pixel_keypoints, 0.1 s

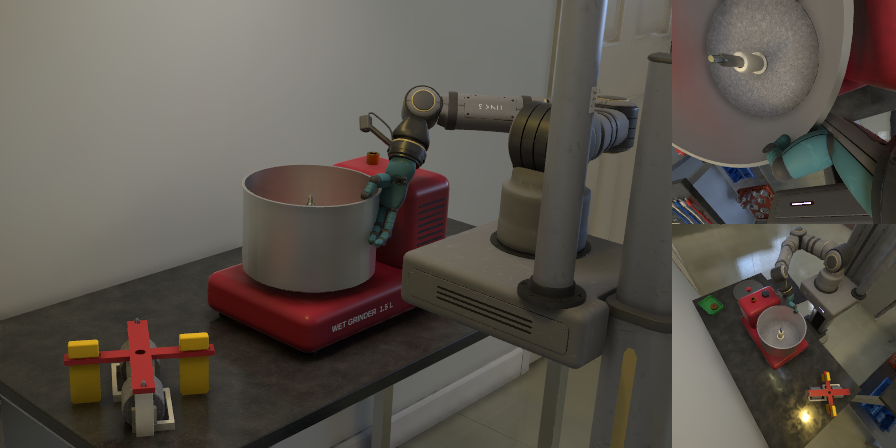R 59 -15 1603, -43 50 -75, 6 85 53, 40, tips 30 36 71, 15 88 104, 4 90 105. Base. Camera 731, 4 -94 -33

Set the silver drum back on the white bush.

R560431500534463501538506498t497500498i502499500m500500499 B500500500
